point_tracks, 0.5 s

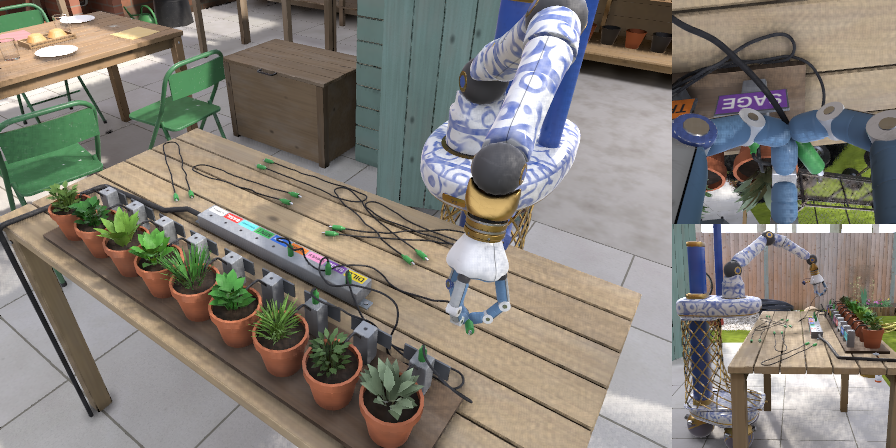R 205 154 800, -10 92 37, 33 38 -86, 0, tips 0 -4 133, 11 7 133, -7 4 132. Base. Camera 736, -1 -81 -58
0: (478.5, 251.4, 0.756)
1: (459.6, 315.7, 0.809)
2: (466.6, 322.7, 0.791)
3: (0.000, -0.004, 0.133)
4: (0.011, 0.007, 0.133)
5: (-0.007, 0.004, 0.132)
base: (0.000, 0.000, 0.000)

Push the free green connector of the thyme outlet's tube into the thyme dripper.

0: (459.2, 230.8, 0.758)
1: (442.5, 302.8, 0.791)
2: (439.6, 306.1, 0.773)
3: (0.000, 0.002, 0.128)
4: (0.003, 0.002, 0.127)
5: (0.000, 0.000, 0.126)
